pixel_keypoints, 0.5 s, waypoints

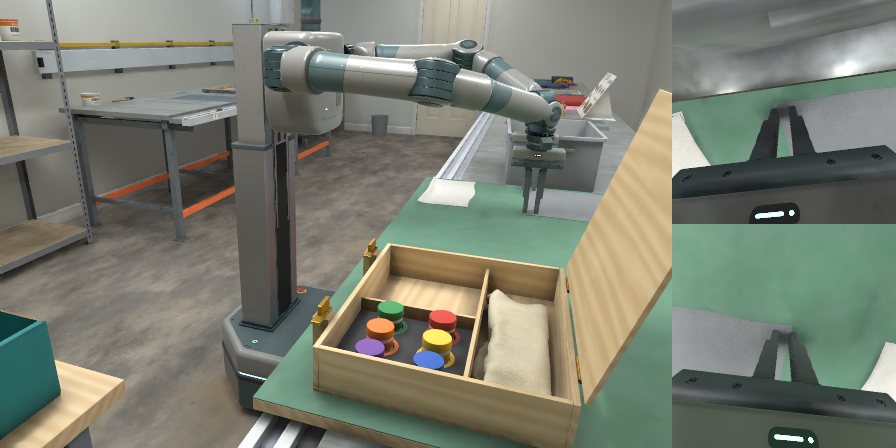R 534 -43 1381, 0 94 34, -94 -11 32, 17. L 609 -120 1591, 0 94 34, 94 11 -32, 17. Base. Camera 447, 1 -94 -35

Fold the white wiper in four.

R675410513679474513661472514 L675385512679442511663439513 B500500500
